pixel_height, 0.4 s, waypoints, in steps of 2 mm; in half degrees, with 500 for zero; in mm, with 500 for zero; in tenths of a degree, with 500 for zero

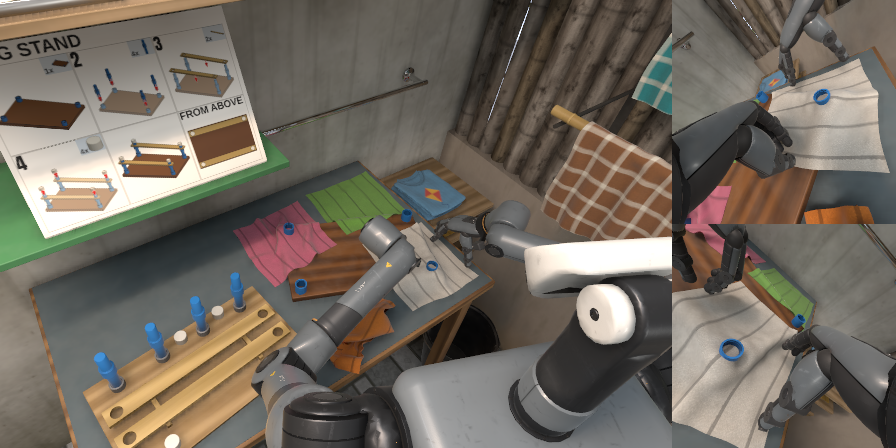R 373 884 795, 0 100 0, -59 0 81, 96, tips 17 -13 122, 29 105 124, 6 107 125, -18 107 121. L 198 874 727, 0 100 0, -42 0 -91, 11, tips 17 -33 124, 25 -60 124, 6 -60 124, -14 -60 121. Base. Camera 1730, 5 71 70, 100 -7 0

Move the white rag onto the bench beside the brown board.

R448255409501500500500t500500500i500502500m500499500r500500500 L391267417500499500501t500500500i500501501m500500500r500500500 B500500500
